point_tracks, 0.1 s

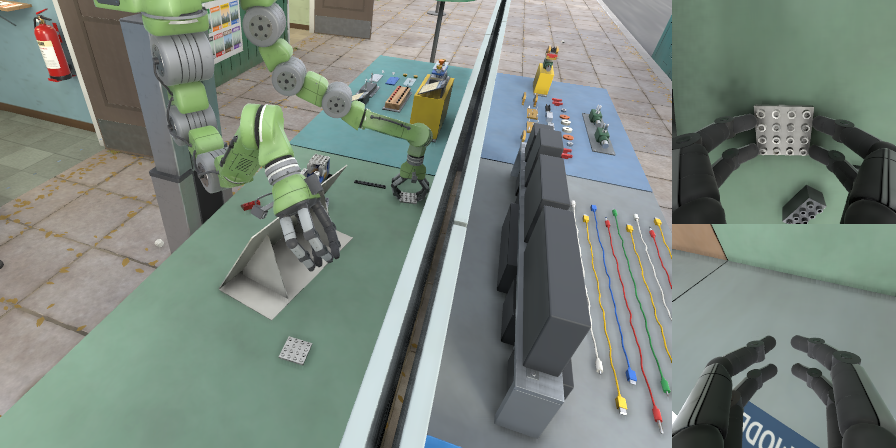R -24 57 725, 42 91 -4, 34 -11 94, 16, tips 18 -16 147, 18 16 147, -18 16 146, -18 -16 146. L 276 -105 1583, -5 79 61, -99 -12 8, 57, tips 19 37 137, 18 -36 137, -18 -36 137, -18 36 137. Base. Camera 880, 5 -79 -61
0: (292.5, 193.7, 0.730)
1: (317.1, 257.8, 0.708)
2: (324.6, 254.0, 0.742)
3: (0.018, -0.016, 0.147)
4: (0.018, 0.016, 0.147)
5: (-0.018, 0.016, 0.146)
6: (-0.018, -0.016, 0.146)
10: (412.4, 168.0, 1.509)
11: (397.2, 194.2, 1.586)
12: (417.5, 196.5, 1.580)
13: (0.019, 0.037, 0.137)
14: (0.018, -0.036, 0.137)
15: (-0.018, -0.036, 0.137)
16: (-0.018, 0.036, 0.137)
base: (0.000, 0.000, 0.000)

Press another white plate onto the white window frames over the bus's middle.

0: (291.6, 193.5, 0.730)
1: (316.2, 257.6, 0.708)
2: (323.9, 253.8, 0.741)
5: (-0.018, 0.017, 0.147)
6: (-0.018, -0.016, 0.147)
10: (411.9, 168.1, 1.510)
11: (396.9, 194.5, 1.586)
12: (417.3, 196.6, 1.580)
14: (0.018, -0.036, 0.136)
